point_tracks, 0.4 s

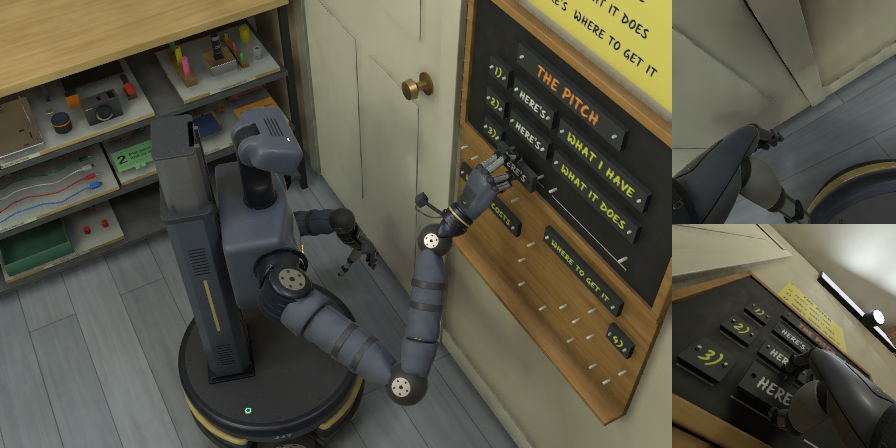R 368 -117 1692, 89 -37 26, -7 -67 -74, 38, tips 15 19 124, 24 72 125, 6 72 125, -10 43 56, -22 42 51. L 64 134 2422, -24 78 58, -81 17 -56, 96, tips 15 12 123, 21 -106 124, 4 -106 125, -13 -107 122, -28 -104 102. Base. Camera 2207, -6 -68 -73
0: (462.8, 187.4, 1.661)
1: (510.7, 176.5, 1.713)
2: (513.3, 156.4, 1.670)
3: (0.015, 0.019, 0.124)
4: (0.024, 0.072, 0.125)
5: (0.006, 0.072, 0.125)
6: (-0.010, 0.043, 0.056)
7: (-0.022, 0.042, 0.051)
10: (366.9, 236.9, 2.353)
11: (340.7, 272.0, 2.389)
12: (371.6, 264.1, 2.455)
13: (0.015, 0.012, 0.123)
14: (0.021, -0.106, 0.124)
15: (0.004, -0.106, 0.125)
16: (-0.013, -0.107, 0.122)
17: (-0.028, -0.104, 0.102)
base: (0.000, 0.000, 0.000)

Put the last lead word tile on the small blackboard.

0: (464.1, 187.2, 1.661)
1: (512.0, 173.3, 1.708)
2: (513.9, 158.5, 1.676)
3: (0.018, 0.049, 0.115)
4: (0.022, 0.057, 0.122)
5: (0.005, 0.057, 0.120)
6: (-0.011, 0.043, 0.056)
7: (-0.022, 0.041, 0.051)
10: (366.8, 236.9, 2.353)
11: (340.7, 272.0, 2.389)
12: (371.6, 264.1, 2.455)
